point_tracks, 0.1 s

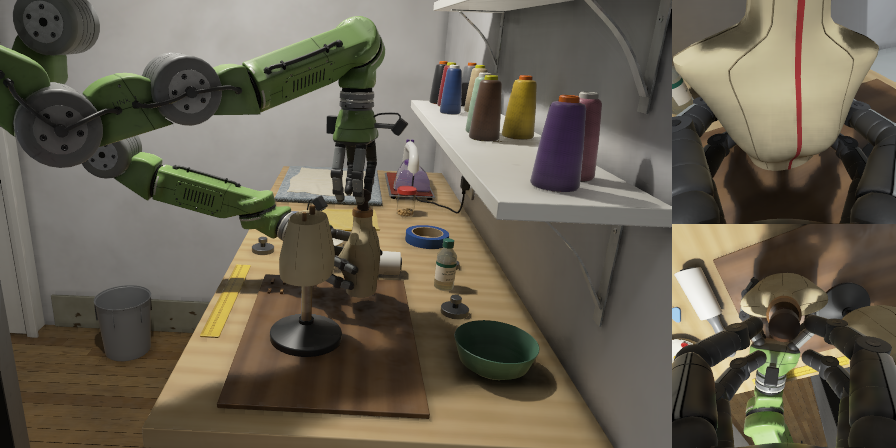R 33 -59 993, -2 95 31, -30 29 -91, 36, tips 18 -26 147, 18 26 147, -18 25 146, -18 -26 147. L 48 82 1033, 83 44 -33, -48 27 -84, 85, tips 18 52 147, 18 -49 146, -18 -46 146, -18 46 147. Base. Camera 1410, 4 -94 -33
0: (355.2, 124.3, 0.956)
1: (357.4, 187.2, 1.019)
2: (349.0, 194.5, 0.968)
3: (0.018, -0.026, 0.147)
4: (0.018, 0.026, 0.147)
5: (-0.018, 0.025, 0.146)
6: (-0.018, -0.026, 0.147)
10: (308.6, 237.5, 1.073)
11: (347.6, 275.9, 0.989)
12: (372.1, 257.3, 1.077)
13: (0.018, 0.052, 0.147)
14: (0.018, -0.049, 0.146)
15: (-0.018, -0.046, 0.146)
16: (-0.018, 0.046, 0.147)
base: (0.000, 0.000, 0.000)

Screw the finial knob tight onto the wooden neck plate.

0: (355.4, 125.2, 0.947)
1: (349.7, 188.4, 1.010)
2: (357.2, 196.3, 0.958)
10: (308.5, 237.4, 1.073)
11: (349.4, 274.3, 0.995)
12: (370.5, 258.3, 1.071)
13: (0.018, 0.014, 0.142)
14: (0.019, 0.004, 0.131)
15: (-0.017, 0.007, 0.128)
16: (-0.017, -0.005, 0.129)
